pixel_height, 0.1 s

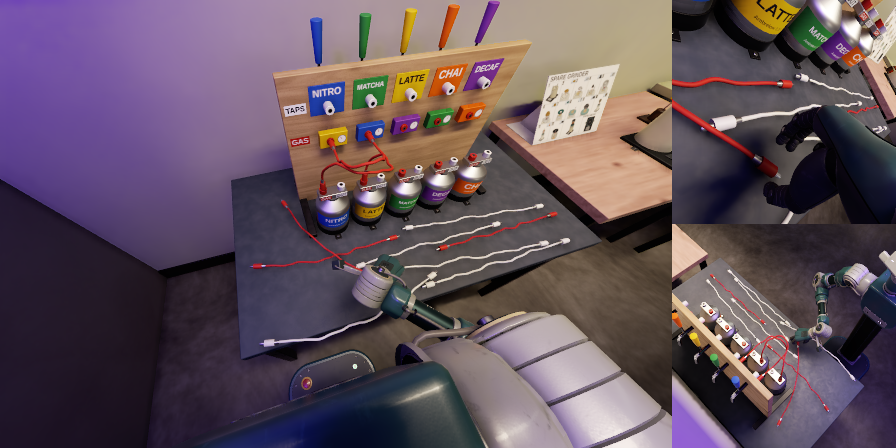R 141 671 252, 12 99 -3, 50 -3 86, 46, tips 15 16 124, 24 77 126, 6 77 126, -10 40 66, -21 39 59. Base. Head -16 56. Camera 719, 0 83 56, 100 0 0

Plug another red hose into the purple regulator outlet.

R381276048500500500501t500500500i500499500r500500500l500500500 B500500500
